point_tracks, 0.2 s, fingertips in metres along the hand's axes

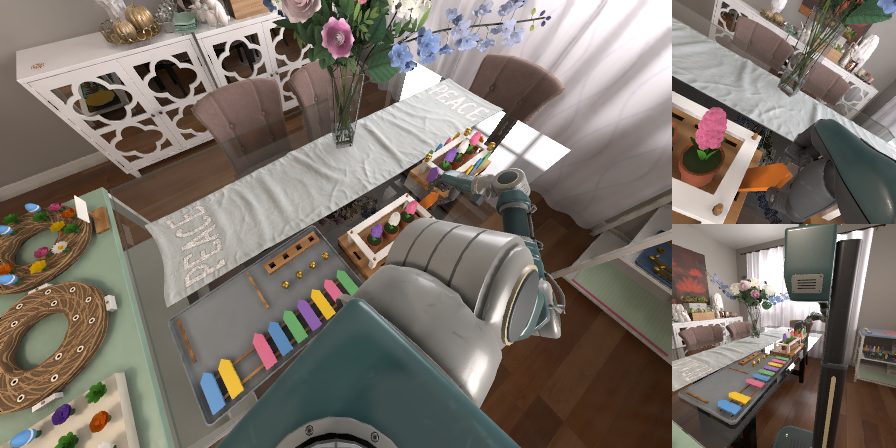R 341 -98 774, -25 41 88, -53 -82 23, 18, tips 16 24 124, 15 67 125, 6 45 63, -10 43 56, -22 42 51. Base. Head -46 60. Camera 755, 0 -49 -87
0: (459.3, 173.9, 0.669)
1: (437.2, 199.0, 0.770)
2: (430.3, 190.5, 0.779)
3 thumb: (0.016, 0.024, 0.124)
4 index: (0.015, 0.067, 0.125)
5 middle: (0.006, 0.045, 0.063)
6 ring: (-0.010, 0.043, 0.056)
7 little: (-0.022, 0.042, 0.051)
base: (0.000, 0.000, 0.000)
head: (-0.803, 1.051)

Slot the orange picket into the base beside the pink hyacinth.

0: (458.3, 177.6, 0.680)
1: (434.6, 200.0, 0.783)
2: (430.6, 194.8, 0.788)
3 thumb: (0.017, 0.036, 0.121)
4 index: (0.017, 0.056, 0.122)
